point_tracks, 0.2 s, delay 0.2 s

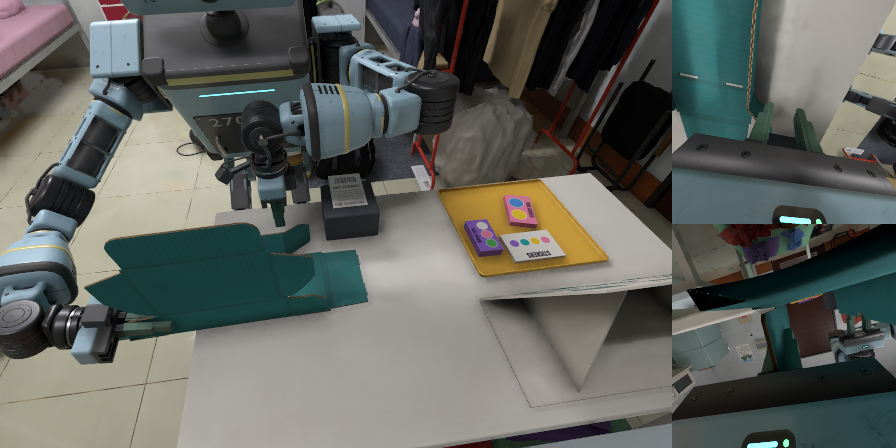R -298 173 594, 97 3 25, -15 -74 65, 3. L -121 -20 728, 2 69 72, -14 -72 69, 30. Base. Camera 586, -3 -69 -72
0: (85.6, 325.3, 0.564)
1: (163.6, 328.0, 0.587)
2: (165.9, 315.8, 0.602)
10: (269.6, 168.6, 0.641)
11: (278.3, 205.8, 0.745)
12: (278.9, 222.0, 0.711)
base: (0.000, 0.000, 0.000)

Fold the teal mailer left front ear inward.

0: (85.6, 325.1, 0.564)
1: (164.0, 327.7, 0.589)
2: (166.0, 317.1, 0.602)
10: (294.3, 184.5, 0.686)
11: (299.2, 214.0, 0.798)
12: (301.4, 236.9, 0.749)
